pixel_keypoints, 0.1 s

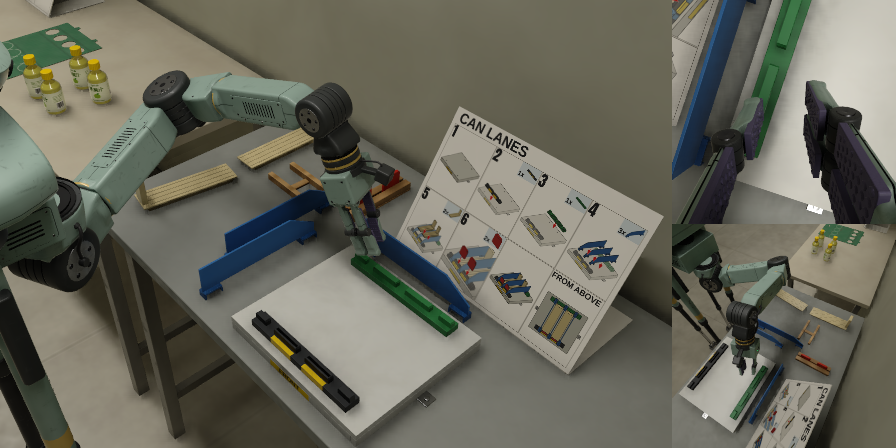R 62 25 1248, 33 83 45, -49 56 -67, 30. Base. Camera 966, 1 -76 -64

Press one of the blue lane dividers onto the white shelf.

R495424498524497504515524502
